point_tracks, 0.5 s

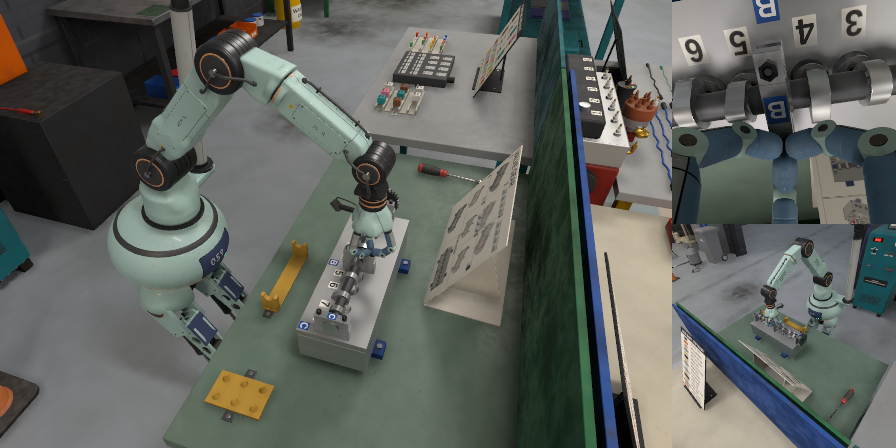R 82 69 1081, 2 75 66, 85 -37 39, 5, tips 0 -10 132, 9 5 132, -9 6 132. Base. Camera 945, -2 -75 -66
0: (371.3, 213.5, 1.001)
1: (365.6, 254.4, 1.076)
2: (374.1, 250.3, 1.085)
3: (0.000, -0.010, 0.132)
4: (0.009, 0.005, 0.132)
5: (-0.009, 0.006, 0.132)
base: (0.000, 0.000, 0.000)

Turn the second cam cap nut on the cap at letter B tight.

0: (371.0, 213.6, 1.001)
1: (365.1, 250.5, 1.086)
2: (374.5, 254.2, 1.076)
3: (0.000, 0.006, 0.120)
4: (-0.011, -0.006, 0.112)
5: (0.011, -0.007, 0.113)
